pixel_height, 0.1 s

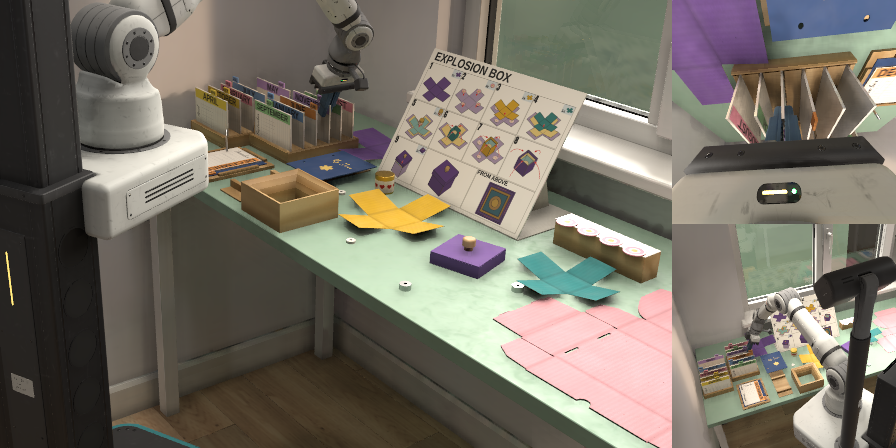R -7 640 2118, -26 91 34, -80 -1 -60, 3. Base. Camera 713, 1 40 92, 100 -3 0

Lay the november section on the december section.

R325092113500500500497 B500500500
